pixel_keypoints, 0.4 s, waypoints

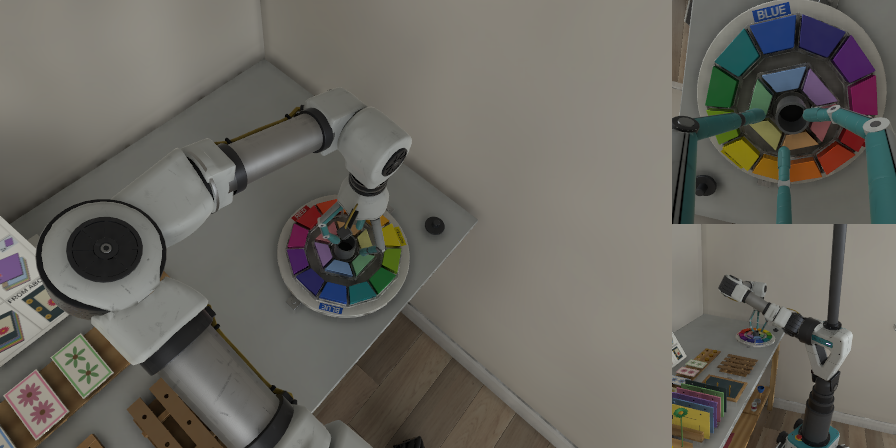R 34 28 838, -7 46 88, -58 -74 34, 51, tips 0 -32 200, 27 16 200, -27 16 200. Base. Camera 818, 7 -46 -88

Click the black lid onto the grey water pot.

R608439547603509540577465543t500494500i505503500m494503499 B500500500
